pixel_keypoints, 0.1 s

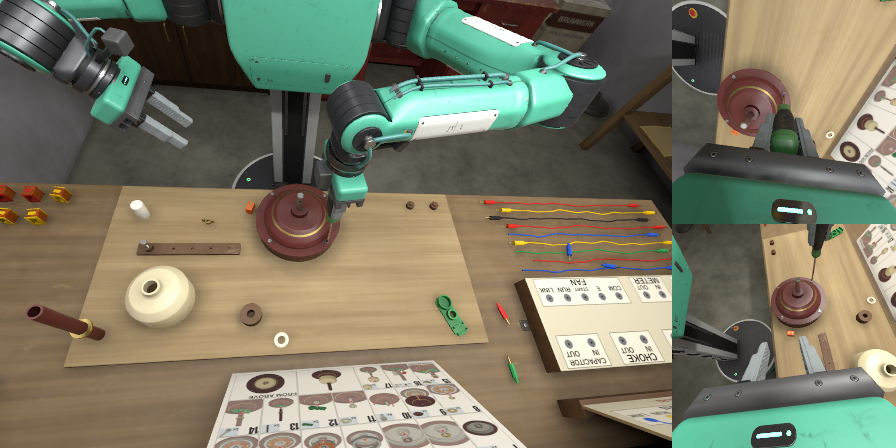R -280 -169 554, 56 38 74, 7 87 -49, 44. L -2 -36 585, -15 50 85, 21 86 -47, 29. Base. Camera 694, 15 -49 -86

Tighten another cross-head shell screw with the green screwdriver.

R273288500 L510409506497477516500465494 B500500500
